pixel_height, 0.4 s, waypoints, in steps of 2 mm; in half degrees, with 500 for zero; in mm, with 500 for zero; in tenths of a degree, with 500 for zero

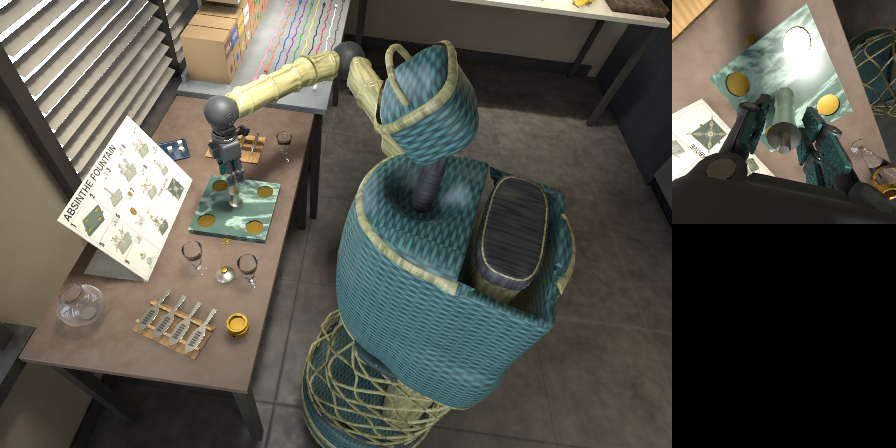R -257 934 915, 0 100 1, 57 1 -82, 44. Base. Camera 1869, 6 78 62, 100 -7 0

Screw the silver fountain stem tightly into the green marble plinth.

R230173467500500500462 B500500500
